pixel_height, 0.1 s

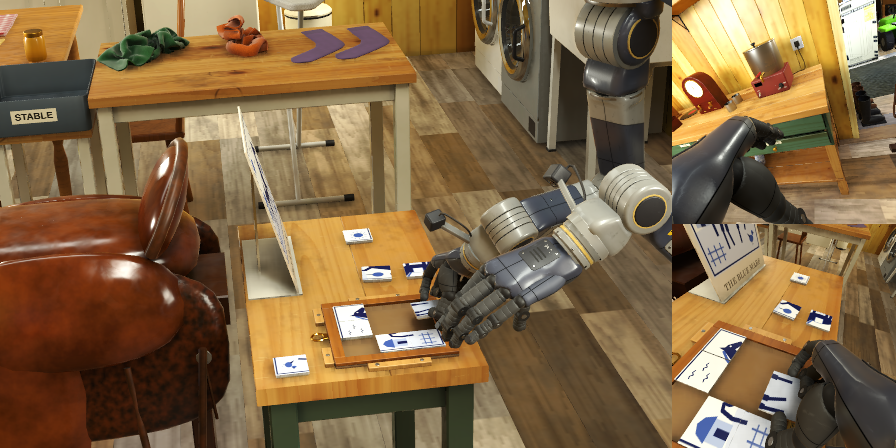R 108 898 1597, -44 89 -13, -13 7 99, 29, tips 15 18 107, 16 78 108, 6 45 63, -11 43 56, -22 42 51. L 152 696 1199, -38 92 13, 83 28 48, 96, tips 15 12 123, 21 -106 124, 4 -106 125, -13 -107 122, -28 -104 102. Base. Camera 931, -2 42 91, 100 4 0

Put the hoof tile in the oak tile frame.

R416315024498500500485t499506498i501491498m500500500r500500500l501500500 L483323235 B500500500
